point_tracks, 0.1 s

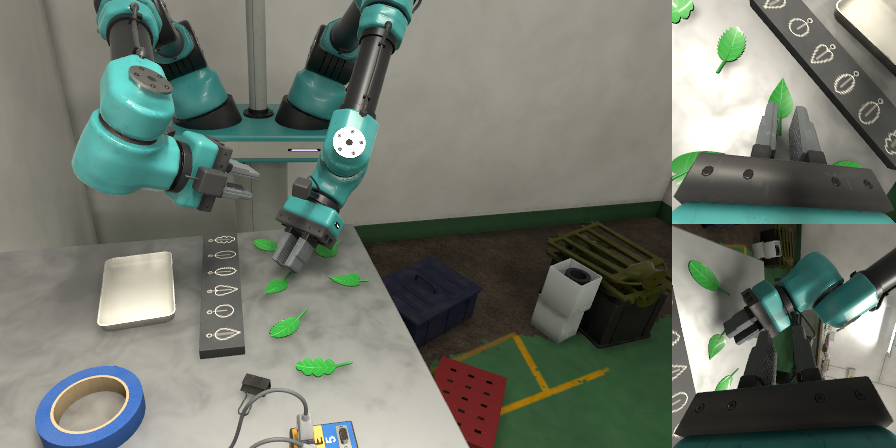R -139 -64 744, 69 12 71, 38 -90 -23, 22. L -79 60 817, -47 85 -23, -82 -33 47, 16. Camera 504, 5 -86 -51
0: (166.9, 164.1, 0.658)
1: (237.2, 193.0, 0.748)
2: (246.7, 167.5, 0.739)
10: (322.1, 198.0, 0.844)
11: (278.6, 255.4, 0.825)
12: (295.8, 263.5, 0.808)

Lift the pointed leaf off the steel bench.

10: (322.1, 200.1, 0.846)
11: (278.6, 257.4, 0.827)
12: (295.7, 265.5, 0.810)
